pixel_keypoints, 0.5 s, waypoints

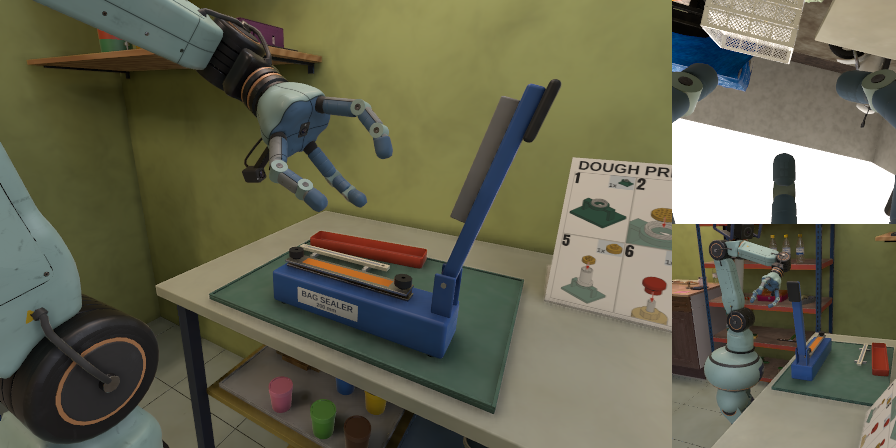R 19 -48 402, 64 70 -31, 71 -40 57, 82, tips 0 -55 147, 40 23 147, -40 23 147. Base. Camera 423, 1 -95 -33

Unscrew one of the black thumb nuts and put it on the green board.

R449367613476494736514460650t500521500i487492500m513492500 B500500500
